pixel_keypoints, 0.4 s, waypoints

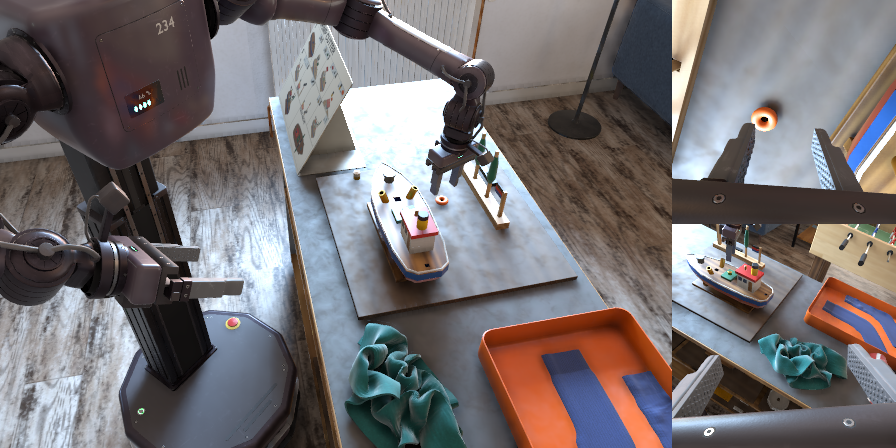R -165 59 723, 74 6 67, 63 30 -72, 110. L 259 -94 1320, -4 67 74, -84 38 -39, 50. Base. Camera 945, -1 -72 -69

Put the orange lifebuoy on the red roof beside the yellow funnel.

R283564500353541500399594500 L618401536594458541617445537 B500500500
